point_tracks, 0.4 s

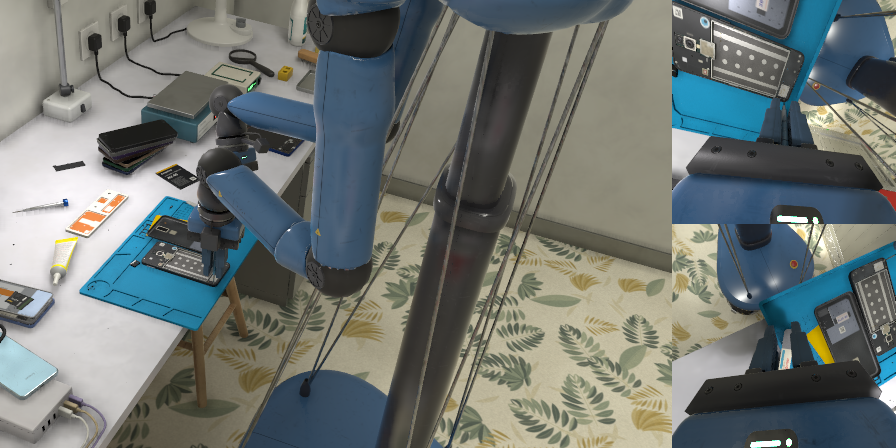R -203 -35 1619, 10 98 19, -49 22 -85, 22. L -231 84 1436, -13 80 59, 98 20 -5, 13. Base. Camera 989, 13 -80 -59
0: (232.9, 150.8, 1.596)
1: (245.9, 204.6, 1.637)
2: (234.4, 208.5, 1.602)
10: (215.9, 216.3, 1.366)
11: (221.9, 268.8, 1.435)
12: (204.9, 265.2, 1.437)
base: (0.000, 0.000, 0.000)

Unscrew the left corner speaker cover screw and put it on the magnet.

0: (232.8, 150.9, 1.596)
1: (245.9, 204.6, 1.637)
2: (234.3, 208.6, 1.602)
10: (216.1, 216.9, 1.366)
11: (216.9, 272.9, 1.426)
12: (210.4, 262.1, 1.448)
